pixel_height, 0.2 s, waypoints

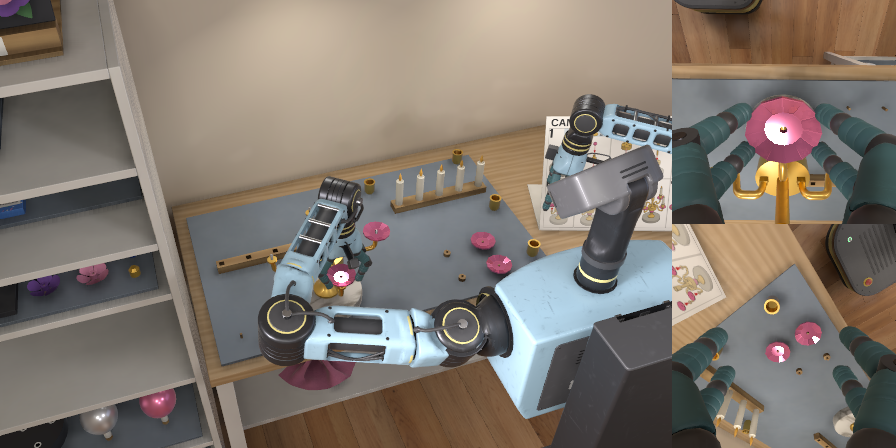R 486 1046 1222, -9 100 3, -32 0 -95, 88, tips 19 -52 131, 19 52 132, -19 51 131, -19 -52 132. L -17 1069 1001, -1 100 3, -95 0 -31, 48, tips 19 32 130, 19 -33 131, -19 -33 131, -19 32 131. Base. Camera 1285, -2 68 73, 100 3 0

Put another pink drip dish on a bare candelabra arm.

R556192239500500500501t500500500i500501500m500500500r500500500 L340275211500500500485t500491498i502516497m502515497r502485497
